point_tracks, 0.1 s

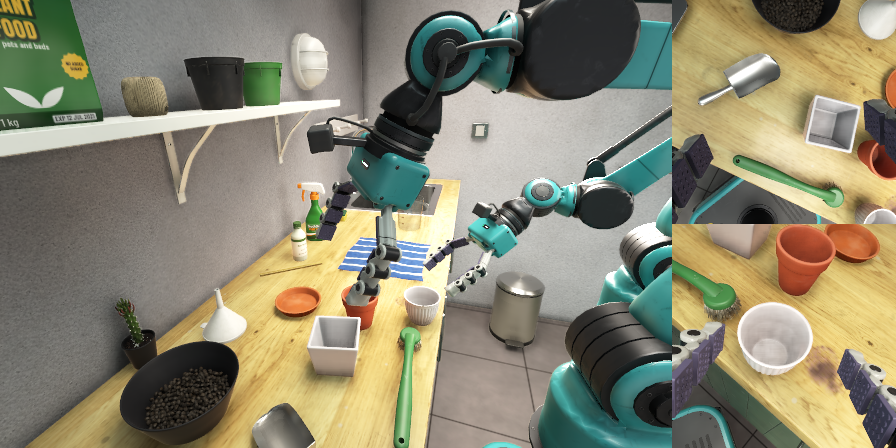R 220 111 701, -76 64 12, -17 -36 92, 93. L 1 54 417, -39 83 41, -31 -53 79, 116. Camera 470, -5 -93 -37
0: (484.5, 239.1, 0.687)
1: (452.0, 289.8, 0.649)
2: (427.5, 262.7, 0.753)
10: (377.6, 182.1, 0.368)
11: (321.2, 235.4, 0.470)
12: (355.1, 304.9, 0.363)

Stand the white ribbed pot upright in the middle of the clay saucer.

0: (485.0, 241.4, 0.682)
1: (452.7, 293.0, 0.644)
2: (427.8, 265.2, 0.748)
10: (377.8, 182.3, 0.367)
11: (321.3, 235.5, 0.470)
12: (355.1, 305.1, 0.363)
